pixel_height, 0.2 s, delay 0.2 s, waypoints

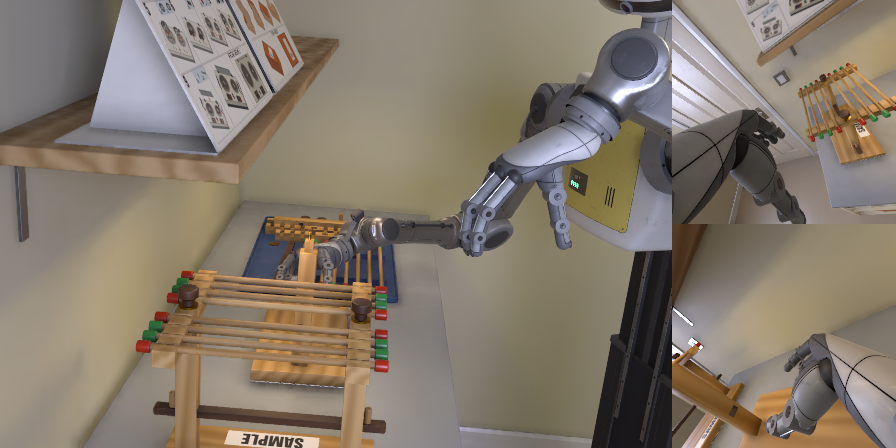R -28 630 1510, -6 30 -95, -100 5 8, 48, tips 11 7 134, 17 96 136, 6 47 80, -11 43 71. L 233 295 887, 0 100 0, 97 0 26, 104, tips 9 10 133, 25 -112 135, 6 -113 135, -11 -113 131. Base. Camera 755, 2 31 95, 100 -6 0

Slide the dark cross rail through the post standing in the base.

R297273110535499498476t503516500i500482500m500500500r500500500 L514238460500500500500 B500500500
